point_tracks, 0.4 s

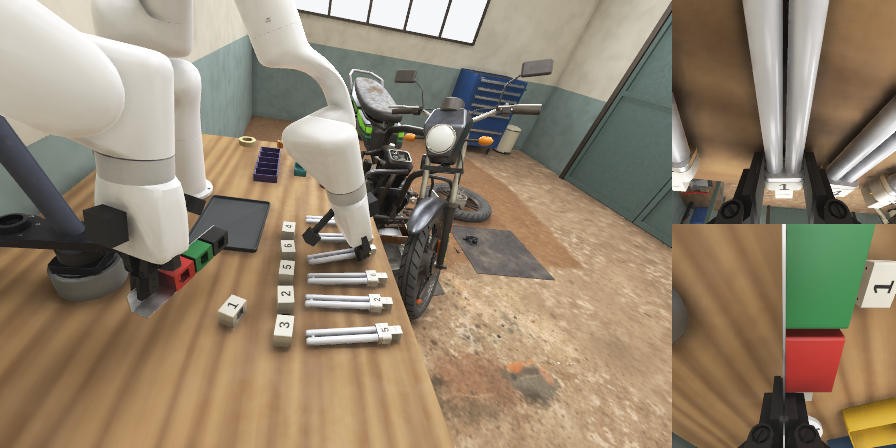R -260 75 409, -21 89 41, 94 29 -16, 1. L 50 49 676, 19 72 67, -37 -58 72, 31. Camera 442, 16 -81 -56
0: (138.8, 196.9, 0.360)
1: (137.6, 275.9, 0.411)
2: (150.4, 280.9, 0.407)
10: (348.4, 204.3, 0.596)
11: (352.3, 237.7, 0.695)
12: (362.0, 252.0, 0.658)

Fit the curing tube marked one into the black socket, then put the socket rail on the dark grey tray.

0: (140.3, 195.1, 0.361)
1: (139.3, 274.2, 0.412)
2: (151.7, 278.9, 0.408)
10: (349.2, 200.0, 0.590)
11: (355.7, 238.4, 0.678)
12: (359.6, 244.0, 0.663)
